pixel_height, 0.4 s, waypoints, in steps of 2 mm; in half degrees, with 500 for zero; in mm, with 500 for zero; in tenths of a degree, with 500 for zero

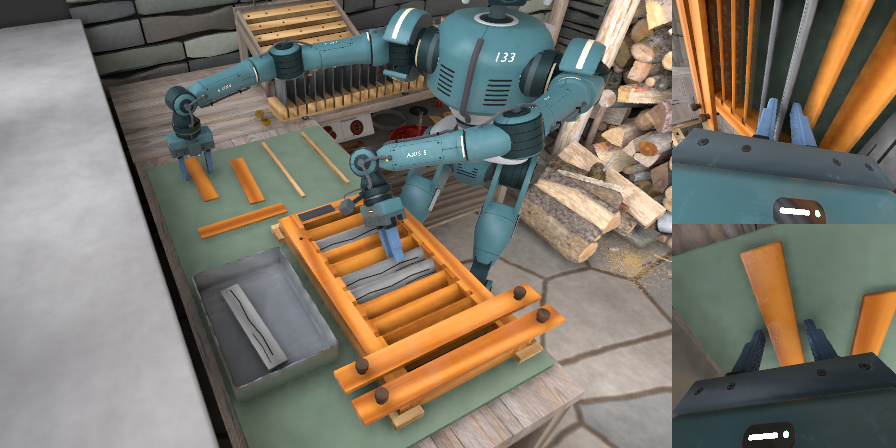R -379 720 1046, 0 100 -1, 88 0 47, 56. L 126 694 697, 30 77 -57, -35 64 68, 20. Base. Camera 1544, 0 66 76, 100 0 0

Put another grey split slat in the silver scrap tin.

R197172411500500500460 L395256423500500500480 B500500500
